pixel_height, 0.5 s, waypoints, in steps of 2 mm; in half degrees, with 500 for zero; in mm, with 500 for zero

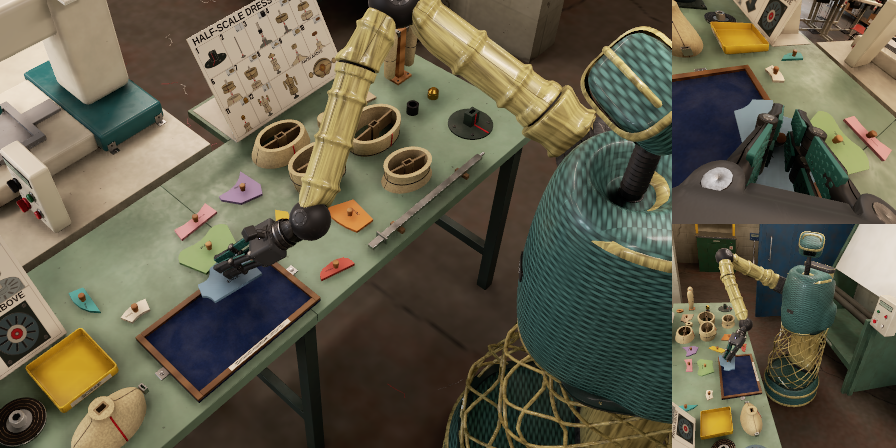R -267 1317 1017, -81 58 -5, -7 0 100, 13. Camera 2176, -2 76 65, 100 2 0

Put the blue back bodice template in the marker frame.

R271285416500486499487
